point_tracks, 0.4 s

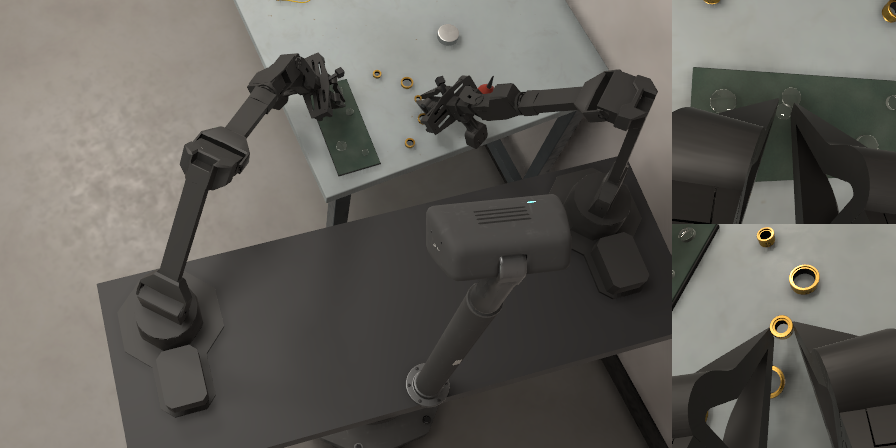R 196 -277 1937, -54 -18 82, 65 -71 27, 16. L 9 -270 1918, 51 27 82, 13 91 -39, 11. Camera 1705, 4 -38 -92
0: (456.8, 103.5, 1.839)
1: (416.8, 105.6, 1.932)
2: (426.9, 94.8, 1.942)
10: (310.5, 79.9, 1.820)
11: (339.9, 107.9, 1.912)
12: (338.1, 95.9, 1.924)

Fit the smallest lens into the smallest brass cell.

0: (454.8, 100.1, 1.840)
1: (411.4, 108.7, 1.925)
2: (419.3, 99.1, 1.940)
10: (317.3, 80.6, 1.819)
11: (347.6, 107.5, 1.910)
12: (345.8, 96.4, 1.922)
